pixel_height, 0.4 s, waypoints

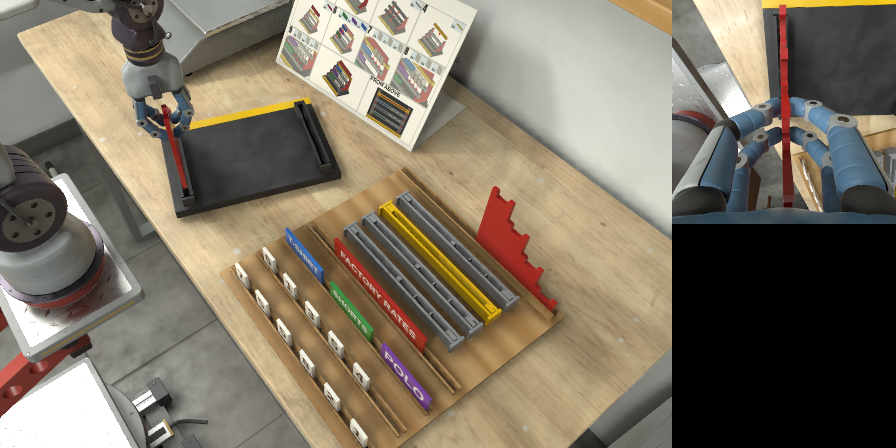R -297 731 762, 0 100 0, 95 0 30, 1, tips 18 -7 146, 18 10 146, -18 10 146, -18 -8 146. Base. Camera 900, 0 80 60, 100 0 0

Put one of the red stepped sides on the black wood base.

R168125165501500500499t500524486i500467479m500467480r500532479 B500500500
